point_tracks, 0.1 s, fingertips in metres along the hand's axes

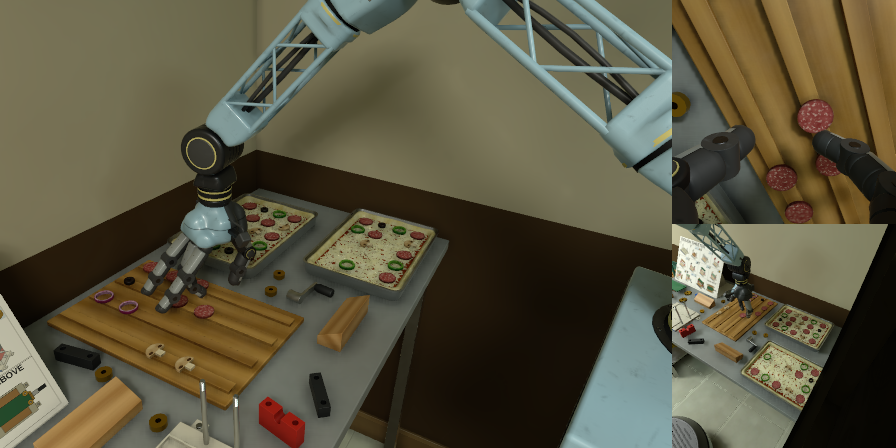R -232 113 956, -9 88 46, -76 24 -60, 49, tips 0 -37 176, 30 122 160, 0 35 178, -30 124 157. Camera 1515, 8 -88 -46
0: (214.9, 226.6, 0.901)
1: (232.1, 275.1, 0.977)
2: (200.4, 286.0, 0.936)
3 thumb: (0.000, -0.037, 0.176)
4 index: (0.030, 0.122, 0.160)
5 middle: (0.000, 0.035, 0.178)
6 ring: (-0.030, 0.124, 0.157)

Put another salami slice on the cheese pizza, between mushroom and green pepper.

0: (201.7, 235.3, 0.888)
1: (220.1, 283.7, 0.964)
2: (187.4, 295.3, 0.922)
4 index: (0.030, 0.126, 0.156)
5 middle: (0.000, 0.034, 0.178)
6 ring: (-0.030, 0.124, 0.158)
